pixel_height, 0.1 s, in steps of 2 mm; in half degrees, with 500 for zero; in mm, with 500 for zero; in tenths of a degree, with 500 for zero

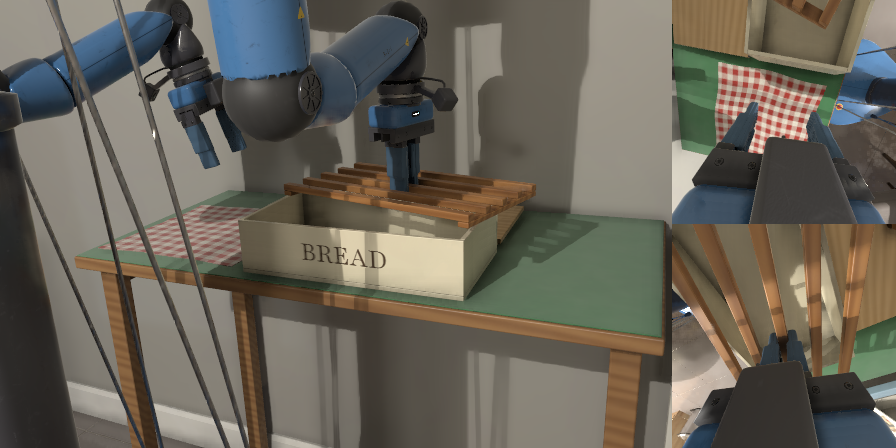R 87 238 934, 1 100 0, 68 0 74, 13. L -199 195 1066, 28 96 2, -43 14 -89, 71. Base. Camera 1124, -2 30 95, 100 6 0

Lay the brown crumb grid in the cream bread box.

R384184443500482500487 L223151464 B500500500
